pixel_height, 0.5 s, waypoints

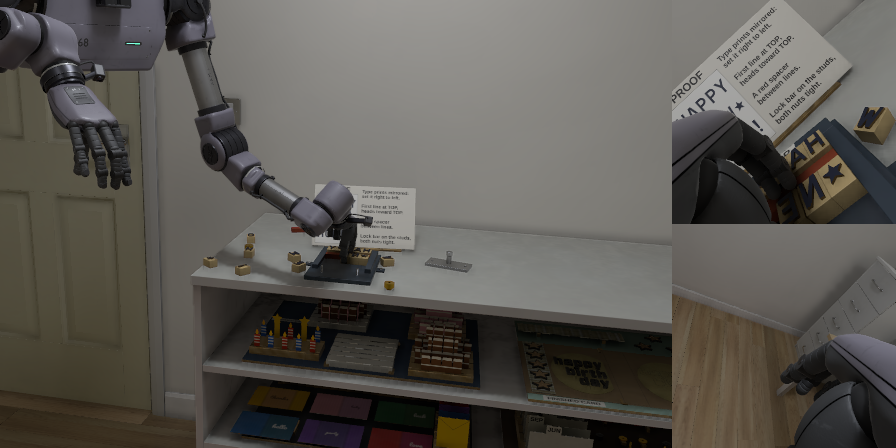R -361 213 1042, 0 100 0, 77 0 -64, 96, tips 15 -12 123, 26 105 124, 5 106 125, -16 106 122, -40 102 103. L 45 522 1652, 0 98 21, -21 21 -96, 35, tips 14 -22 124, 23 -71 125, 5 -73 126, -12 -43 55, -28 -40 51. Base. Camera 558, 1 26 97, 100 -4 0

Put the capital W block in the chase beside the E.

R098172345 L350241066498527501496t501497499i500501500m500504498r500503511l501503507 B500500500
